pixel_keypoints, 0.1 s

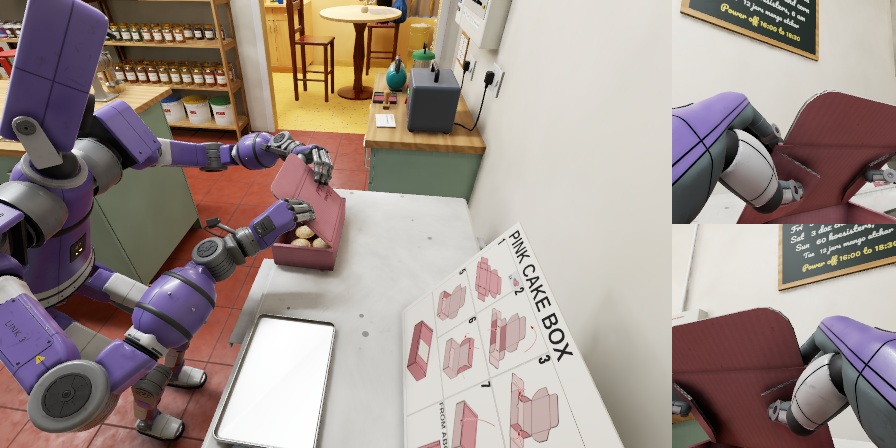R -70 -34 757, 61 -18 77, 59 -55 -59, 3, tips 14 31 123, 23 49 125, 3 48 125, -12 47 121. L -50 -114 859, 23 88 -42, -67 45 58, 11, tips 16 -27 124, 22 -53 125, 6 -52 125, -12 -50 122. Base. Camera 593, 0 -78 -63

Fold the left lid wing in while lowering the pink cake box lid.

R428489499467479496470473502t498527489i497486493m502488492r501498499 L472374522475433527486420520t499506500i499489500m499489500r500489500 B500500500
